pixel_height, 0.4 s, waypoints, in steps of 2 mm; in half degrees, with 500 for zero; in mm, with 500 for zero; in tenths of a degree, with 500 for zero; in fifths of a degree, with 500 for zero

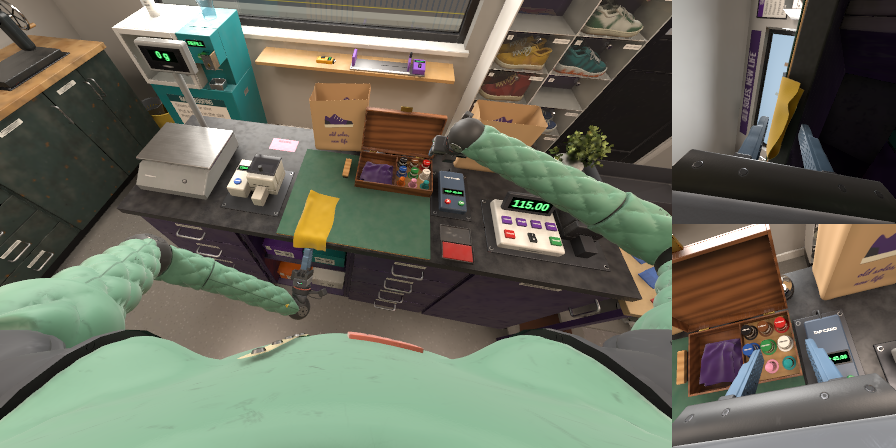R 369 605 660, 11 82 56, 98 0 -20, 59. L -102 826 390, 18 -50 84, 11 86 49, 43. Base. Head 0 58. Camera 1680, 0 85 53, 100 0 0

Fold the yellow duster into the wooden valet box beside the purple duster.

R441153538 L307249431500500500500
